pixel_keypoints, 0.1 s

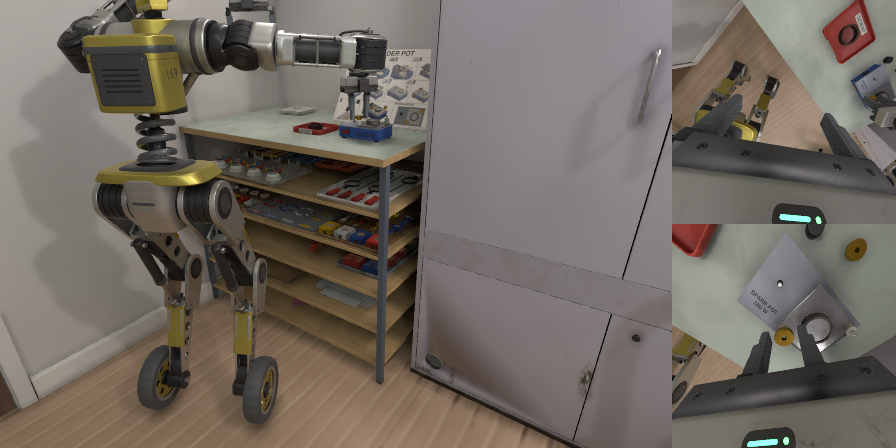R 75 -354 1330, 3 91 41, 94 -17 31, 36. L -252 -562 1240, 3 91 41, 100 -3 1, 110. Base. Camera 1156, -3 -91 -41

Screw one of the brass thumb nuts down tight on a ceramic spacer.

R522278500514338499530335500 B500500500
